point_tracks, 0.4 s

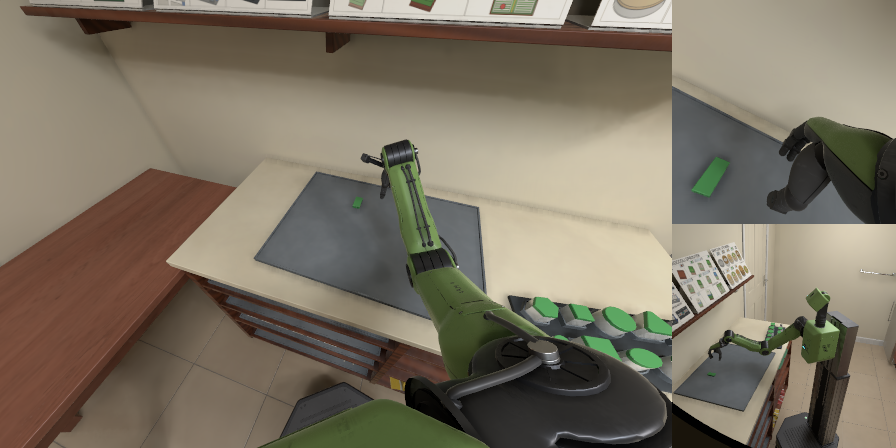R 171 -120 771, -7 64 77, 43 -67 60, 52, tips 15 13 124, 23 80 125, 7 80 125, -10 40 66. Base. Head -18 48. Camera 592, 0 -67 -74
0: (394.3, 158.3, 0.679)
1: (381.5, 194.5, 0.749)
2: (387.8, 182.3, 0.793)
3: (0.015, 0.013, 0.124)
4: (0.023, 0.080, 0.125)
5: (0.007, 0.080, 0.125)
6: (-0.010, 0.040, 0.066)
base: (0.000, 0.000, 0.000)
head: (-0.314, 0.839)

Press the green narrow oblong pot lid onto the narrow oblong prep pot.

0: (394.7, 158.3, 0.678)
1: (381.8, 194.5, 0.749)
2: (388.1, 182.3, 0.792)
base: (0.004, 0.000, 0.108)
head: (-0.312, 0.840)
